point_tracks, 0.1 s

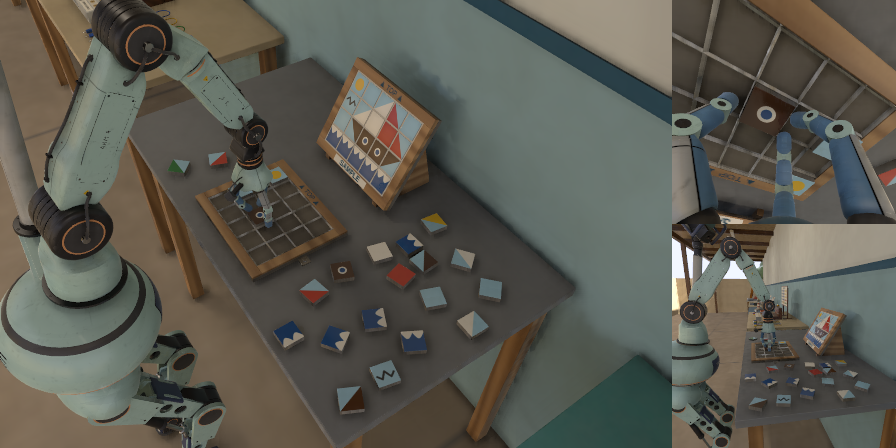R -199 -44 1441, -2 66 75, -55 -63 55, 49, tips 0 -63 146, 15 8 147, -15 9 146. Base. Camera 1074, 1 -67 -74
0: (250.5, 169.9, 1.351)
1: (261.6, 213.9, 1.422)
2: (248.5, 196.8, 1.460)
3: (0.000, -0.063, 0.146)
4: (0.015, 0.008, 0.147)
5: (-0.015, 0.009, 0.146)
base: (0.000, 0.000, 0.000)

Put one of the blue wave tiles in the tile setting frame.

0: (250.0, 162.6, 1.334)
1: (261.3, 207.4, 1.405)
2: (248.1, 190.3, 1.443)
3: (0.000, -0.064, 0.147)
5: (-0.015, 0.008, 0.147)
